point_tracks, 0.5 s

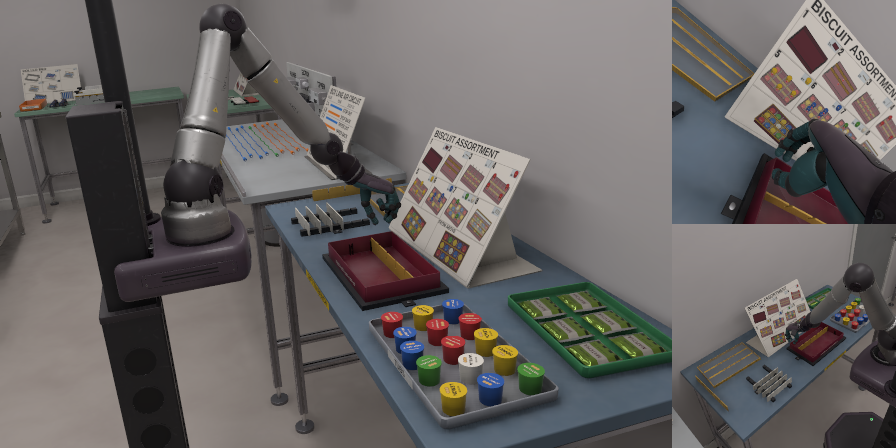R 114 -14 1577, 15 93 34, 95 -23 20, 17, tips 15 31 124, 24 62 126, 7 63 125, -10 40 66, -22 39 60. Base. Camera 1460, -7 -94 -34
0: (374.2, 171.4, 1.537)
1: (373.5, 218.9, 1.574)
2: (387.2, 215.6, 1.581)
3: (0.015, 0.031, 0.124)
4: (0.024, 0.062, 0.126)
5: (0.007, 0.063, 0.125)
6: (-0.010, 0.040, 0.066)
7: (-0.022, 0.039, 0.060)
base: (0.000, 0.000, 0.000)

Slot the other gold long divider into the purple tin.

0: (374.1, 171.4, 1.537)
1: (373.4, 218.9, 1.574)
2: (387.2, 215.6, 1.582)
7: (-0.021, 0.039, 0.060)
base: (0.026, 0.111, -0.004)
